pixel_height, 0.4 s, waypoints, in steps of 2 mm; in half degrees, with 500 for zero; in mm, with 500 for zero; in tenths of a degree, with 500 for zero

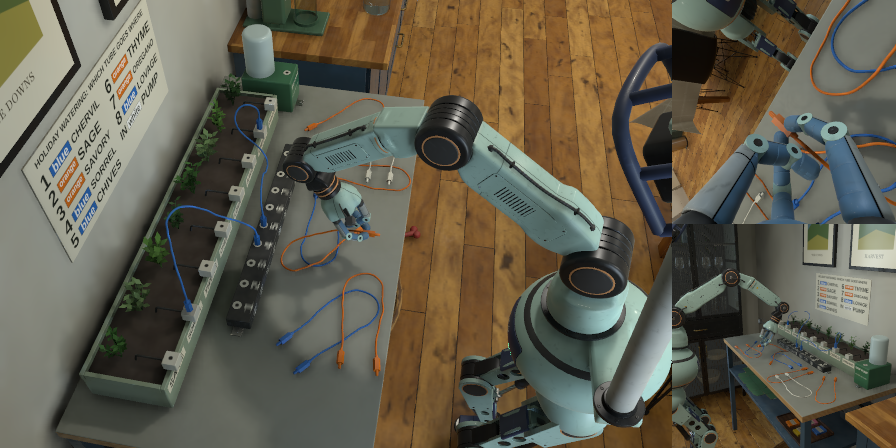R 76 1146 924, 56 82 -9, -81 57 14, 17, tips 0 27 103, 11 3 144, -11 2 144. Base. Camera 2072, 0 77 64, 100 -1 0

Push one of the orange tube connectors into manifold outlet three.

R352196523505496529485t500500500i488499494m512499494
